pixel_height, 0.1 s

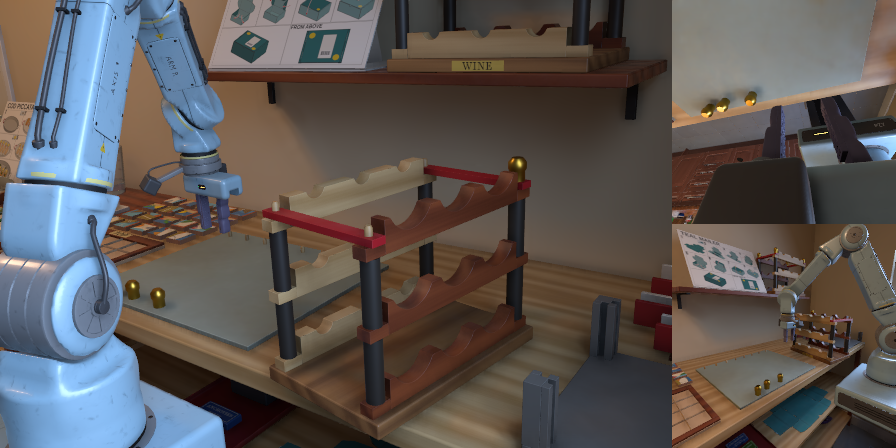R -238 325 1078, 1 100 2, 77 1 -64, 37. Camera 492, -2 30 95, 100 6 0

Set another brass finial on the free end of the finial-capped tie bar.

R187237138499498501500
